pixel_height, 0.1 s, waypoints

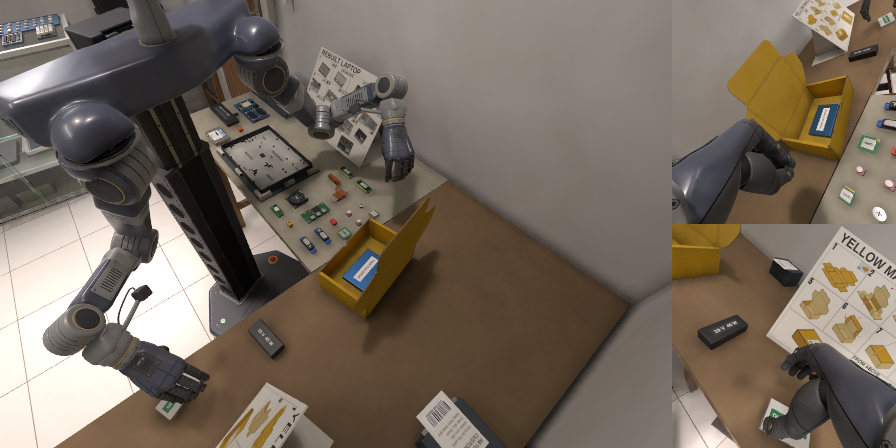R -334 733 184, 10 99 12, 88 -3 -48, 68, tips 15 5 124, 21 89 125, 4 88 125, -12 89 122, -28 90 109. L 140 620 664, 2 99 -14, -11 14 98, 0, tips 14 -40 124, 22 -49 125, 4 -49 125, -12 -51 122, -28 -53 109. Base. Camera 805, -1 78 62, 100 2 0

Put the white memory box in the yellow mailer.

R172386055488502510501t500499500i500500500m500500500r500501500l500500500 L388176185500499500500t501497499i500498500m500500500r500499500l500500500 B500500499
